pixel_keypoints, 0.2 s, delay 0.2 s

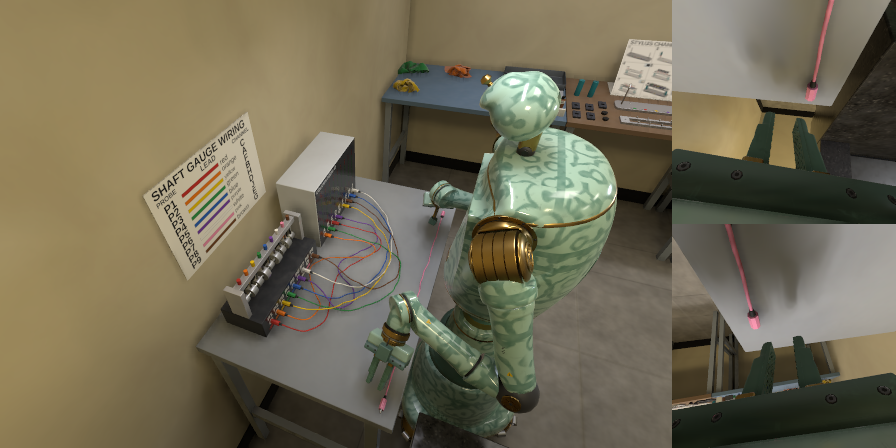R 388 -74 1430, 14 11 98, -98 -10 15, 23. L 102 403 940, -33 93 15, 81 37 -46, 23. Base. Camera 1014, -5 -73 -68

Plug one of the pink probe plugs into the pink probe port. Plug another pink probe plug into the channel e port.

R606469512612480506600475511 L559689502558761497541751491 B500500500
